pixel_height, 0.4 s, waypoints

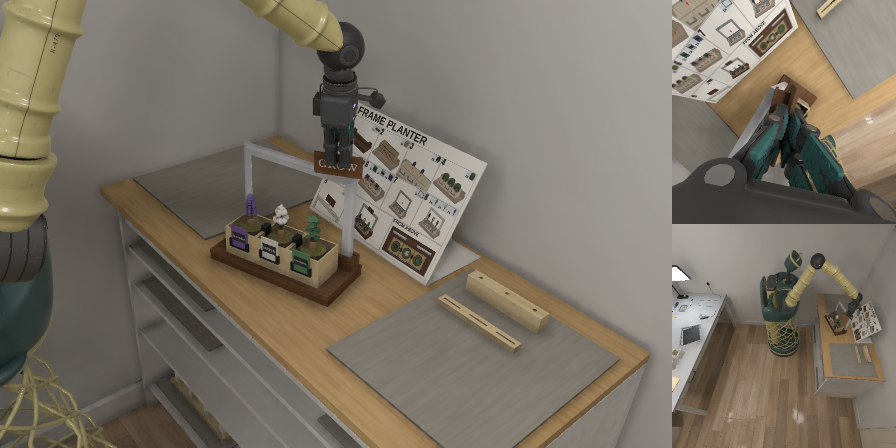R 31 602 1224, 3 99 11, -25 11 -96, 4. Base. Camera 915, 2 53 85, 100 -4 0

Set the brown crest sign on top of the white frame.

R302134330504526499496 B500500500
